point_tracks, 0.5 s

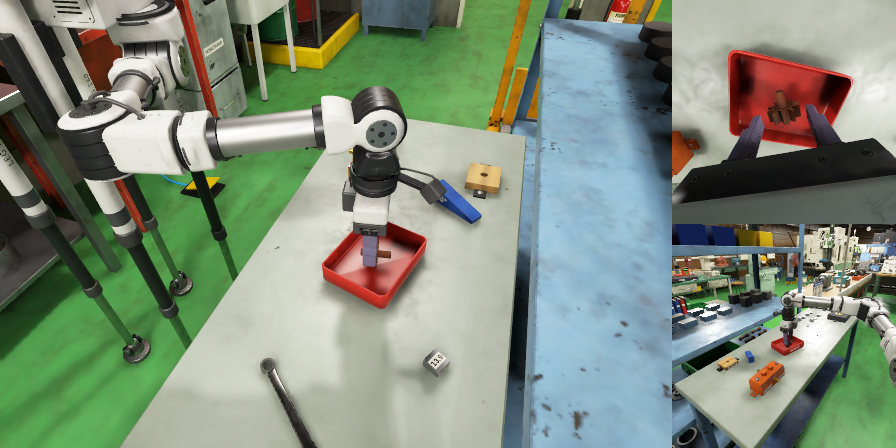R 58 31 667, 3 72 69, -17 68 -71, 60. Base. Camera 536, -4 -72 -69
0: (373.5, 183.8, 0.585)
1: (373.4, 225.2, 0.696)
2: (368.1, 260.4, 0.639)
base: (0.000, 0.000, 0.000)

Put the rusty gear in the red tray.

0: (351.9, 119.8, 0.542)
1: (356.3, 171.0, 0.660)
2: (347.1, 212.2, 0.589)
